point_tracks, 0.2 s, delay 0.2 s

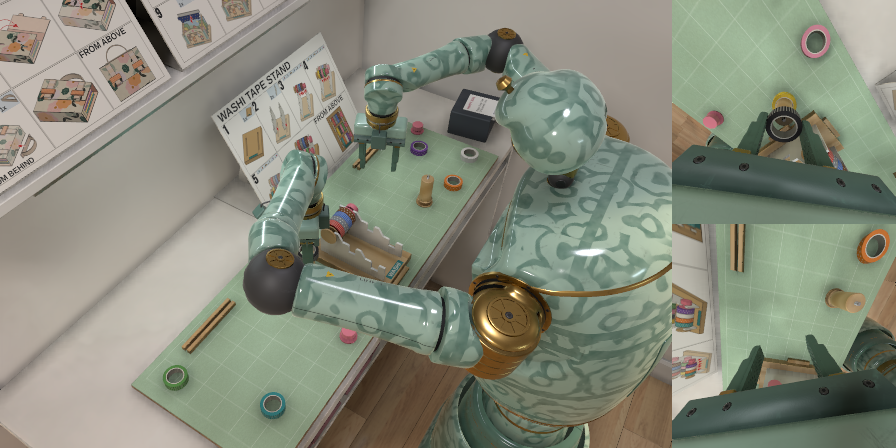R 96 -138 1370, 0 69 73, 99 11 -11, 60. L -58 54 1226, 0 69 72, -6 -72 69, 45. Base. Camera 1048, 0 -68 -73
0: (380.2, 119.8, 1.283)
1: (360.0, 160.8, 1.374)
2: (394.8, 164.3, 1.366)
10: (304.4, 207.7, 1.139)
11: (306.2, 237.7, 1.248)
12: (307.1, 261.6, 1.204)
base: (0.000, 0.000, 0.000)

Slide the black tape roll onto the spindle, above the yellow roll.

0: (380.2, 119.8, 1.283)
1: (360.0, 160.8, 1.374)
2: (394.8, 164.4, 1.366)
10: (304.7, 215.7, 1.155)
11: (306.6, 246.3, 1.260)
12: (307.3, 266.5, 1.223)
